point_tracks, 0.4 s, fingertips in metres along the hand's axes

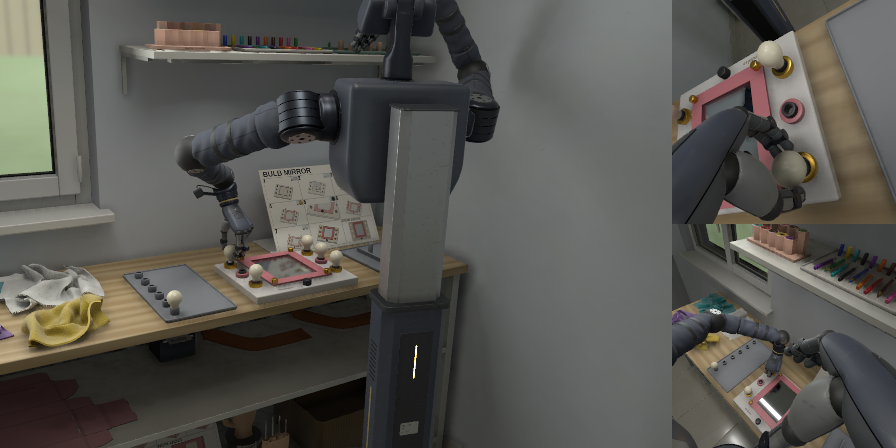R 100 -468 1757, -30 94 -16, -85 -19 49, 96, tips 15 -12 123, 21 106 124, 4 106 125, -13 107 122, -28 104 102. L -317 80 2018, -23 88 42, -74 -44 51, 39, tips 15 -19 125, 24 -74 125, 6 -73 126, -10 -43 56, -22 -42 51. Base. Camera 1503, 5 -96 -28
0: (386.2, 4.2, 1.776)
1: (392.7, 45.9, 1.728)
2: (353.9, 43.5, 1.785)
3 thumb: (0.015, -0.012, 0.123)
4 index: (0.021, 0.106, 0.124)
5 middle: (0.004, 0.106, 0.125)
6 ring: (-0.013, 0.107, 0.122)
7 little: (-0.028, 0.104, 0.102)
10: (236.5, 214.3, 1.968)
11: (223.5, 245.1, 2.033)
12: (236.3, 253.9, 2.003)
13 thumb: (0.015, -0.019, 0.125)
14 index: (0.024, -0.074, 0.125)
15 middle: (0.006, -0.073, 0.126)
16 ring: (-0.010, -0.043, 0.056)
17 little: (-0.022, -0.042, 0.051)
base: (0.000, 0.000, 0.000)

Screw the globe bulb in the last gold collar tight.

10: (239.6, 211.9, 1.991)
11: (219.5, 247.0, 2.009)
12: (239.8, 251.3, 2.027)
13 thumb: (0.015, -0.018, 0.125)
14 index: (0.024, -0.075, 0.125)
15 middle: (0.006, -0.075, 0.126)
16 ring: (-0.010, -0.041, 0.062)
17 little: (-0.021, -0.039, 0.057)
